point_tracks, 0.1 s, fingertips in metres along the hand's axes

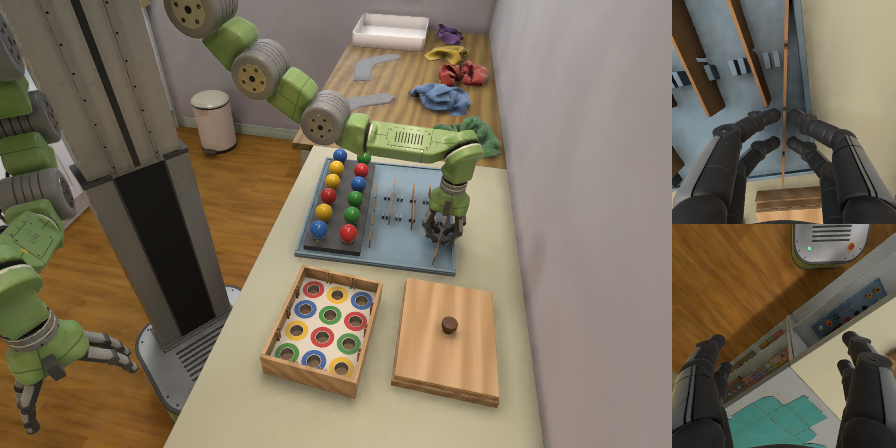R -404 257 660, 0 74 68, 77 -43 48, 126, tips 18 -74 147, 18 74 147, -18 74 147, -18 -74 147. L 270 27 1072, -1 74 68, 93 25 -26, 7, tips 18 12 147, 18 -12 147, -18 -12 147, -18 12 147. Base. Camera 784, 0 -74 -67
0: (44.7, 344.3, 0.579)
1: (28.5, 415.4, 0.625)
2: (126.4, 358.3, 0.695)
3 thumb: (0.018, -0.074, 0.147)
4 index: (0.018, 0.074, 0.147)
5 middle: (-0.018, 0.074, 0.147)
6 ring: (-0.018, -0.074, 0.147)
10: (449.0, 197.2, 0.991)
11: (445.3, 234.9, 1.069)
12: (434.7, 232.2, 1.076)
13 thumb: (0.018, 0.012, 0.147)
14 index: (0.018, -0.012, 0.147)
15 middle: (-0.018, -0.012, 0.147)
16 ring: (-0.018, 0.012, 0.147)
base: (0.000, 0.000, 0.000)

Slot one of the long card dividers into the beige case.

0: (44.7, 344.2, 0.579)
1: (28.6, 415.3, 0.625)
2: (126.4, 358.2, 0.695)
10: (449.0, 196.8, 0.992)
11: (444.0, 234.1, 1.071)
12: (436.2, 232.1, 1.076)
13 thumb: (0.018, 0.007, 0.147)
14 index: (0.018, -0.006, 0.147)
15 middle: (-0.018, -0.006, 0.147)
16 ring: (-0.018, 0.006, 0.147)
